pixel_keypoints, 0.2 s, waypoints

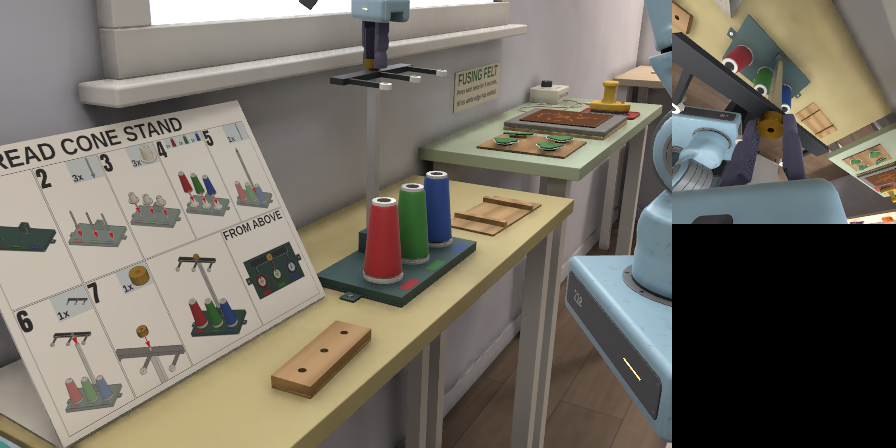R 51 -245 1038, 0 95 32, -40 -30 87, 26. Camera 420, -1 -95 -32

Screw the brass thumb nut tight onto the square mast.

R539131501538252510537250490
